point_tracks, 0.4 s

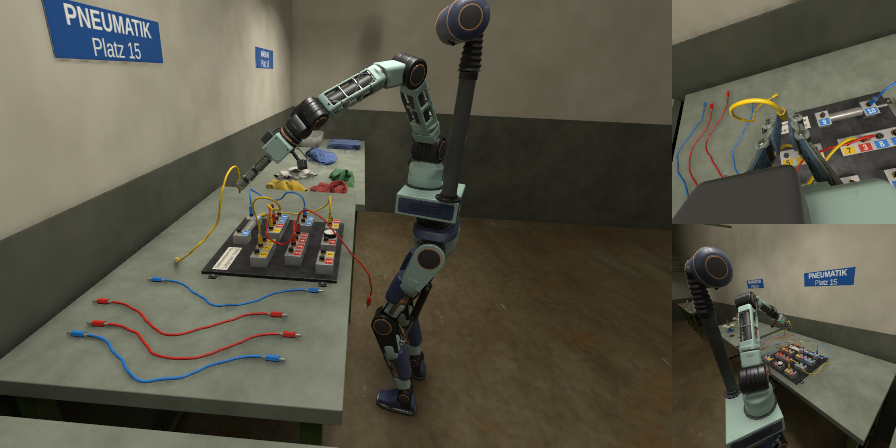R -267 -124 1081, -73 62 30, 6 -37 93, 12. Base. Camera 1445, 4 -92 -38
0: (271.6, 153.0, 1.045)
1: (242.2, 182.2, 1.066)
2: (245.4, 179.3, 1.096)
base: (0.000, 0.000, 0.000)

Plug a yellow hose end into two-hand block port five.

0: (286.9, 185.1, 1.038)
1: (257.6, 213.3, 1.064)
2: (259.4, 210.9, 1.083)
